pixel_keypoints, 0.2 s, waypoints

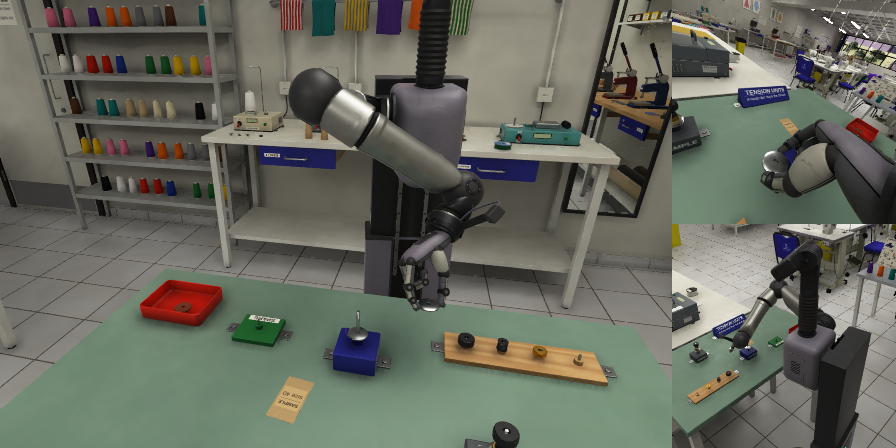R 145 123 644, 11 99 -12, -97 8 -23, 18, tips 13 18 105, 12 59 105, 6 37 54, -8 36 48. Base. Camera 501, 0 -91 -42

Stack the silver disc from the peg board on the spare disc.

R543500507551611501537612513t500507499i501493499m500500500r500500500 B500500500
